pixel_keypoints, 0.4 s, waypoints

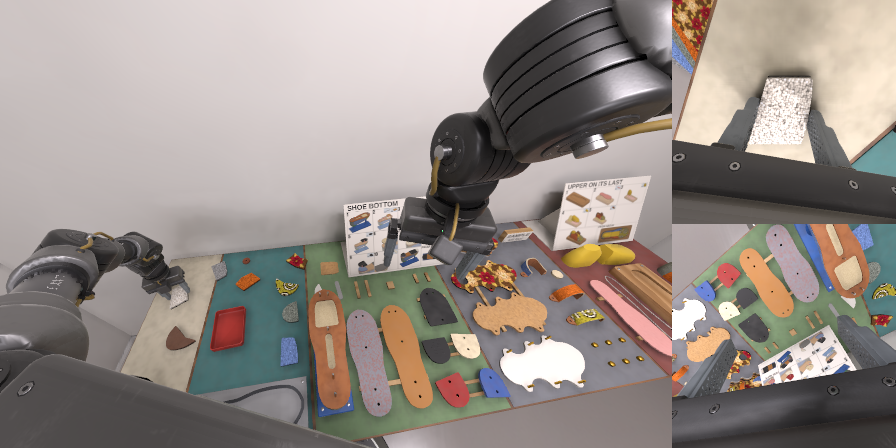R 149 68 381, 0 71 71, -98 -15 15, 110. L -599 261 850, 0 71 71, 90 -31 31, 53. Base. Camera 1603, 0 -71 -71

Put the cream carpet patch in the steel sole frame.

R611480500 L323575463351595466332607467 B500500500
